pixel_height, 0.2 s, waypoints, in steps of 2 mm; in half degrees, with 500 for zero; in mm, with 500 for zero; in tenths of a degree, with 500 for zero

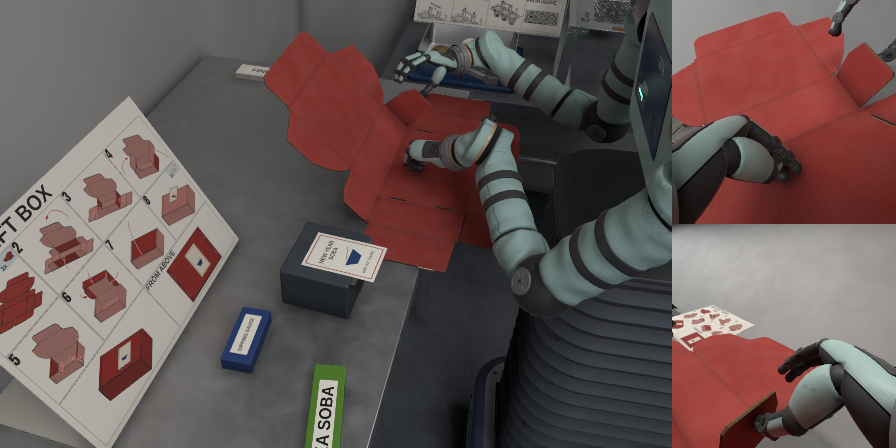R 144 658 1155, -68 59 -44, -60 -79 -13, 52, tips 13 6 104, 18 71 106, 4 70 105. L 156 745 1007, -3 86 50, 96 17 -24, 0, tips 12 -55 94, 18 -35 102, 4 -34 96. Base. Camera 1556, -1 67 75, 100 1 0

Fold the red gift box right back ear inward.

R405092449507500495499t501501501i500500500m500500500 L419167401500500500500t499518509i501494503m498490509 B500500500
